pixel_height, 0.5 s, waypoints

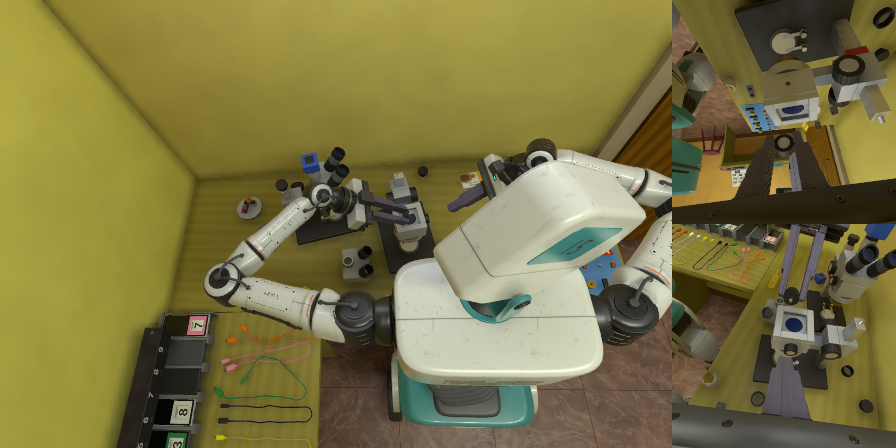R 173 979 530, -67 74 -5, -13 -5 99, 0. L 31 966 510, 79 61 3, -6 2 100, 27. Base. Camera 1240, -14 88 45, 99 16 0

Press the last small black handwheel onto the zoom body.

R440215188496498486500 L379225203499491531473 B500500500
